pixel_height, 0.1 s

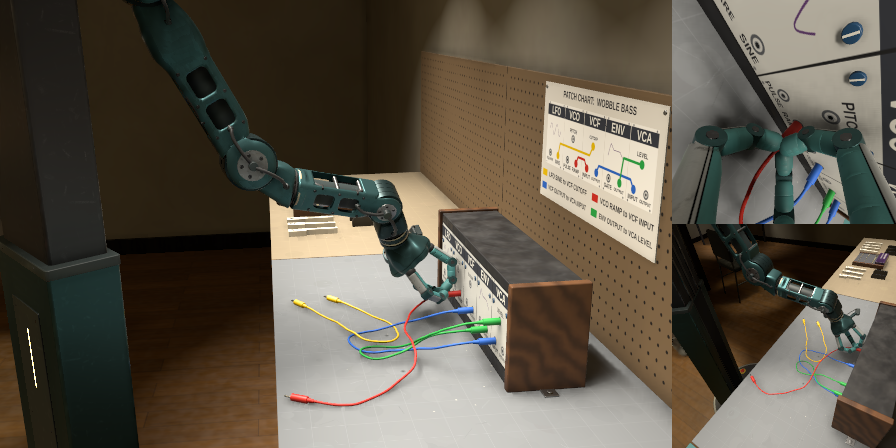R 209 526 1343, 69 72 -9, 40 -49 -77, 1, tips 0 -11 136, 3 2 132, -10 6 137. Base. Camera 576, -1 27 96, 100 2 0

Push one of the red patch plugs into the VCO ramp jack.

R454293052500500498499t500511492i491495493m515491487 B500500500
